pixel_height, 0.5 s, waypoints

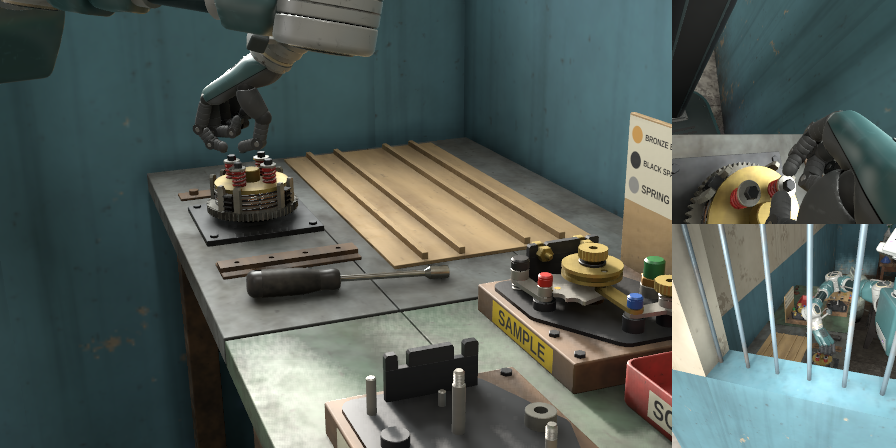R -147 321 1225, 1 100 1, -94 0 34, 6, tips 17 32 106, 18 62 108, 6 43 74, -10 40 66, -22 40 59. Base. Camera 411, -1 33 94, 100 3 0

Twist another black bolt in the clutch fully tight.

R236158088499441500501t500500500i500500500m500501500r500500500l500500499 B500500500
